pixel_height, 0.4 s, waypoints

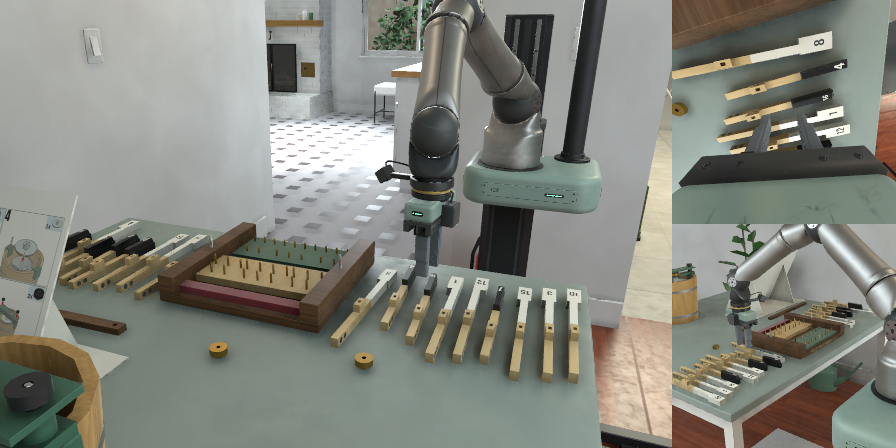R 153 380 841, 1 100 1, 51 -1 86, 38. Base. Camera 464, 0 34 94, 100 0 0

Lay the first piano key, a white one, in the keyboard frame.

R440293063499482500500
